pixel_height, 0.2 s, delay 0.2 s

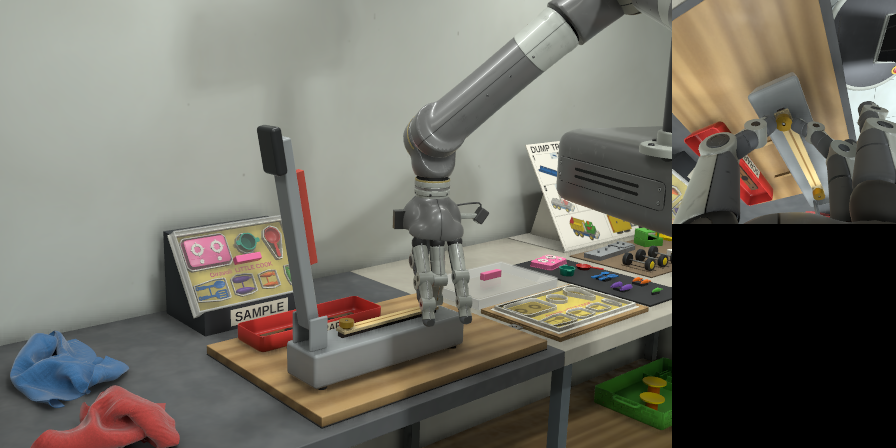R 161 432 1317, -1 100 0, 20 0 -98, 18, tips 0 -22 176, 30 104 173, 0 19 178, -30 100 174. Camera 543, 0 23 97, 100 -1 0

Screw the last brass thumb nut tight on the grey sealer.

R428294111500526500486t500520492i500496502m500470486r500496501
